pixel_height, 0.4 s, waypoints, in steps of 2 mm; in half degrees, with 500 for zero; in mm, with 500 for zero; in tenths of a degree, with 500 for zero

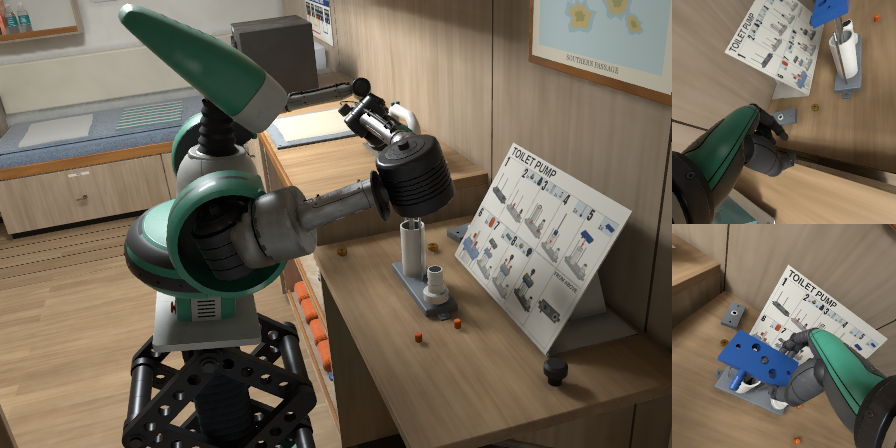R 117 519 1233, -2 99 13, 97 -1 24, 50, tips 16 15 124, 24 80 125, 7 80 125, -10 43 55, -22 42 51. L 100 577 1540, -1 100 -1, -79 0 62, 11, tips 15 -28 124, 15 -66 126, 6 -44 74, -10 -40 66, -22 -39 60. Base. Camera 1550, -4 42 91, 100 10 0

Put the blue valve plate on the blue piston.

R415195511500500500485t502530493i499484497m499486497r500499500l501500500 L396167487499500500501t500500500i500500500m500500500r500500499l500500500
